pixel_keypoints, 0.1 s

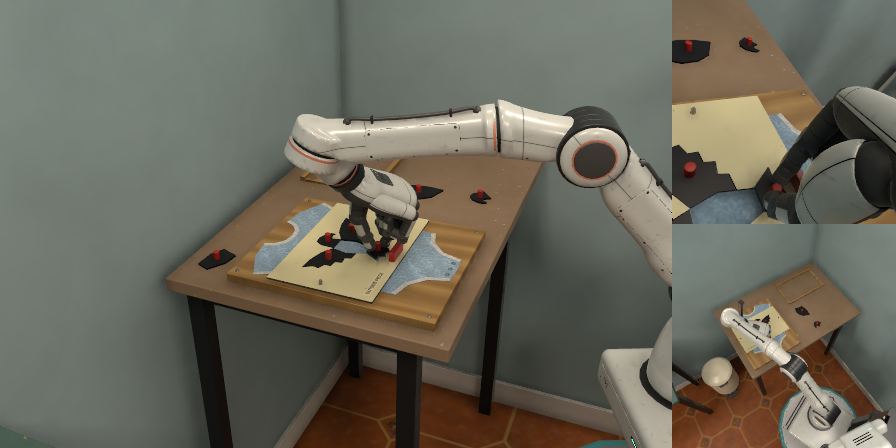R 79 31 1360, -4 76 65, 95 -18 26, 0, tips 21 52 176, 23 81 178, 9 63 92, -14 60 81, -31 59 74. Base. Camera 745, -3 -87 -49

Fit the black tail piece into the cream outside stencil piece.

R547450501t501506498i501494498m500500500r500500500l501499501 B500500500
